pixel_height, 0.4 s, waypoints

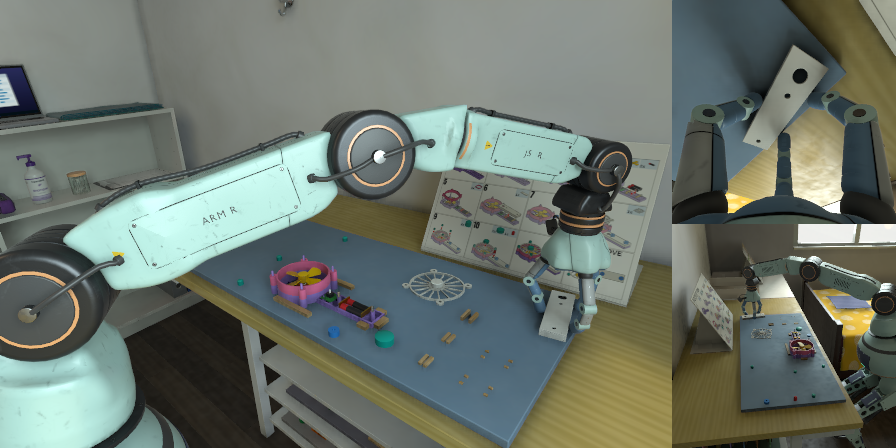R 359 410 583, 0 100 1, 83 0 -56, 60, tips 0 -37 148, 33 19 147, -34 20 146. Base. Camera 441, -2 37 93, 100 6 0

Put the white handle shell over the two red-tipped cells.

R564309031500500500481t500512499i499500500m501500500 B500500500
